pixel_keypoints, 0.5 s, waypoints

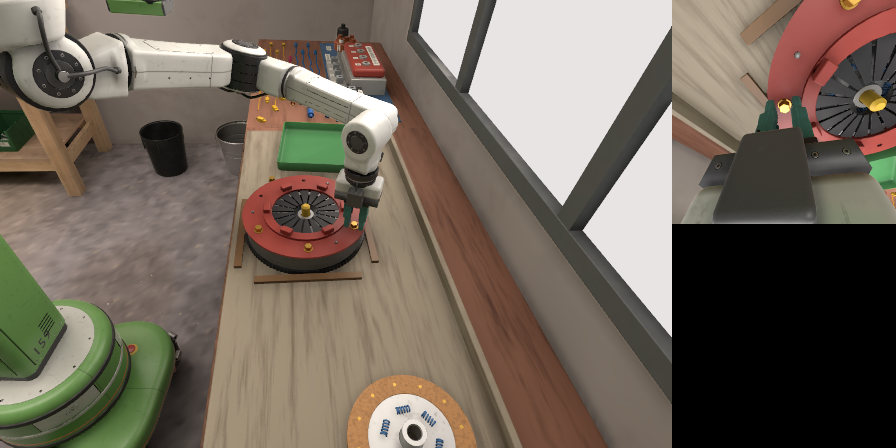R 43 -6 869, -6 73 68, -96 -23 16, 23. Base. Camera 696, 6 -73 -68

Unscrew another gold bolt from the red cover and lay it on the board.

R523432500524497502512493499 B500500500
